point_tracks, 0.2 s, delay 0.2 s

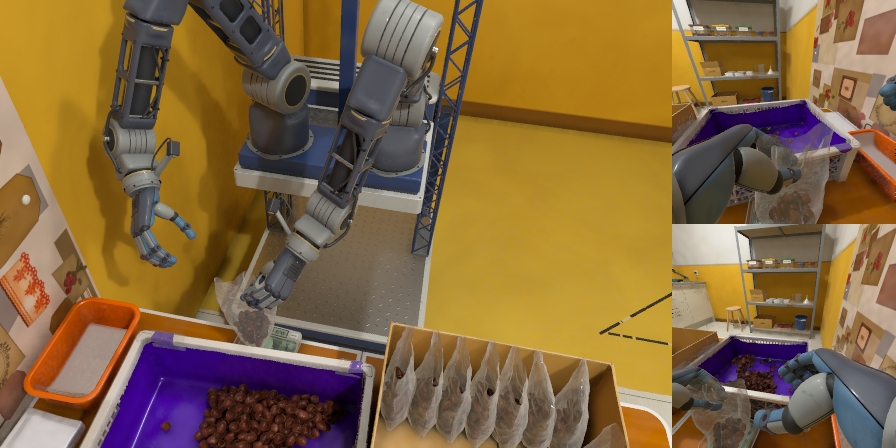R -274 39 930, 68 67 29, -35 65 -68, 50, tips 13 8 104, 17 70 105, 3 71 105, -11 71 102. L -158 128 960, -75 47 46, 0 -70 72, 0, tips 12 -32 104, 18 -45 105, 4 -45 105, -10 -39 102. Camera 964, 2 -72 -69
0: (124.2, 198.4, 0.895)
1: (189.4, 232.3, 0.953)
2: (167.4, 259.3, 0.906)
3: (0.013, 0.008, 0.104)
4: (0.017, 0.070, 0.105)
5: (0.003, 0.071, 0.105)
6: (-0.011, 0.071, 0.102)
10: (295.4, 264.9, 0.905)
11: (248.3, 289.5, 0.967)
12: (247.0, 298.3, 0.953)
13: (0.012, -0.032, 0.104)
14: (0.018, -0.045, 0.105)
15: (0.004, -0.045, 0.105)
16: (-0.010, -0.039, 0.102)

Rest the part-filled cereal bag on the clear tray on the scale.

0: (121.8, 192.0, 0.896)
1: (186.5, 228.2, 0.951)
2: (162.3, 254.4, 0.904)
10: (310.6, 260.4, 0.916)
11: (262.4, 295.2, 0.962)
12: (264.3, 303.8, 0.948)
13: (0.013, -0.035, 0.103)
14: (0.018, -0.044, 0.105)
15: (0.004, -0.043, 0.104)
